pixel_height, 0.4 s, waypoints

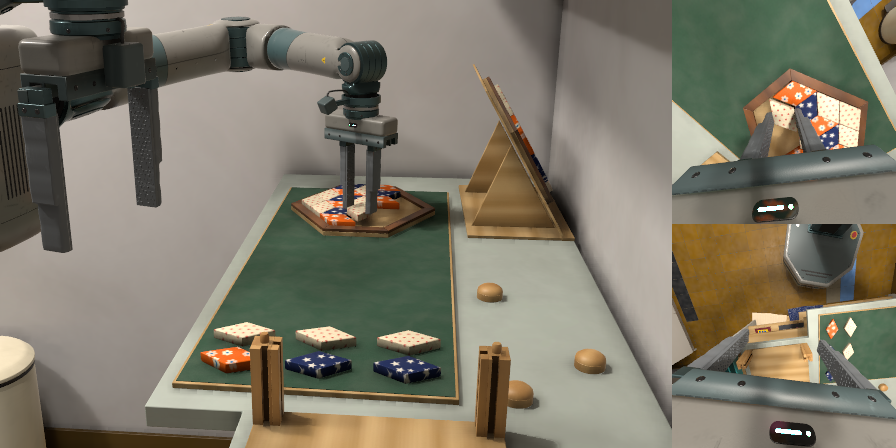R -215 236 724, 0 100 0, 37 0 93, 128. L 43 448 1428, 0 100 0, -80 0 60, 40. Base. Camera 500, 0 32 95, 100 0 0

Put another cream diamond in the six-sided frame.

R105213263500500500500 L358206046499500501490 B500500500
